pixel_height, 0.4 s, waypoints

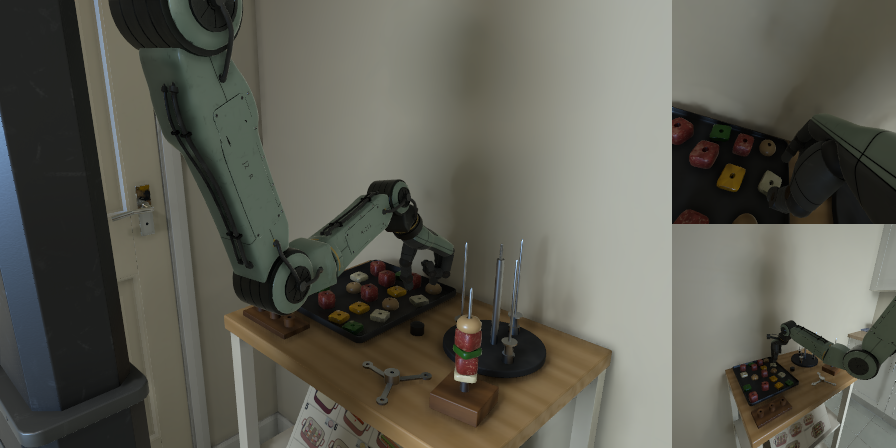R 187 523 1155, -7 99 14, 91 1 41, 27, tips 19 24 148, 19 88 150, 8 52 89, -13 48 79. Base. Camera 584, 0 32 95, 100 1 0

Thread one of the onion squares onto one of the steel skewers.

R420296020500497499501t500499500i500500500m500500500r500501500 B500500500
